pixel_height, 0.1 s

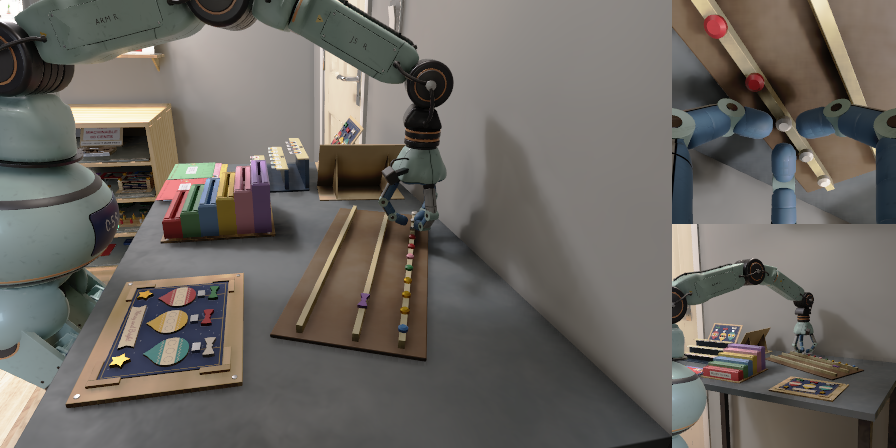R 149 309 707, 0 100 0, -32 0 95, 20, tips 0 -18 133, 15 9 133, -15 9 133. Base. Camera 336, 1 40 92, 100 -2 0

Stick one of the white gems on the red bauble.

R412227021500500500501t500500500i500500500m500500500 B500500500
